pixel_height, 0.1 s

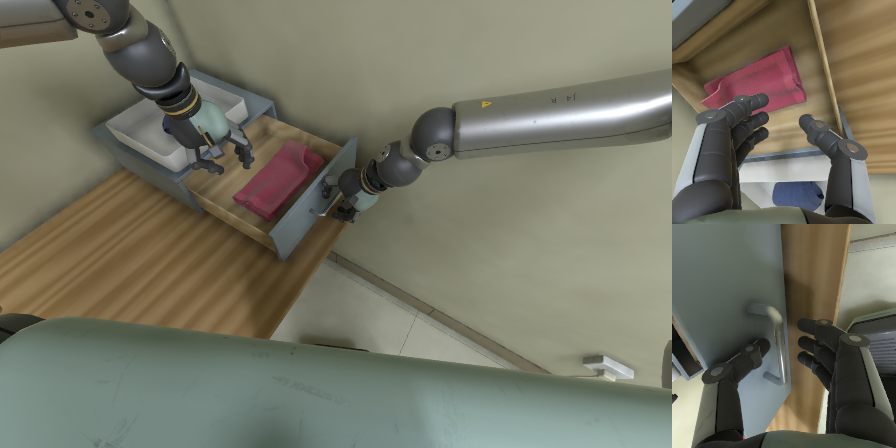R -3 517 386, -47 83 28, 71 55 -44, 32, tips 0 -25 145, 23 24 146, 0 24 147, -23 23 147. L -223 398 401, 11 98 16, -85 18 -49, 35, tips 0 27 145, 23 -26 147, 0 -26 147, -23 -26 147. Base. Camera 585, 0 85 53, 100 0 0

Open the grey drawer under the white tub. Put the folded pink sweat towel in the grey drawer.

R334201068500500500503t500497501i500500500m500500500r500500500 L208175187494514506502t500502500i500499500m500499500r500499500 B500500500
